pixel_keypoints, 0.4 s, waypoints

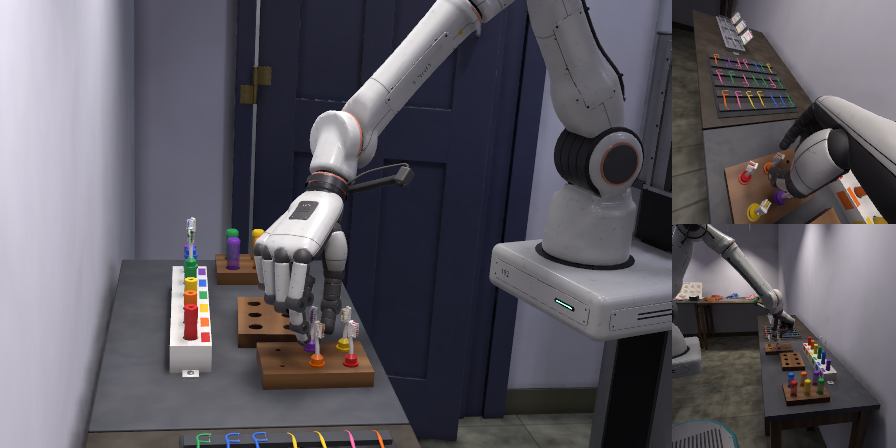R -30 146 1301, 6 99 14, -55 15 -82, 20, tips 21 38 176, 22 96 178, 9 62 105, -14 57 94, -30 55 85. Base. Camera 588, 6 -96 -28

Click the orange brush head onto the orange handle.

R472554506484672503471681508t500505500i500494500m500500500r500500499l500500500 B500500500
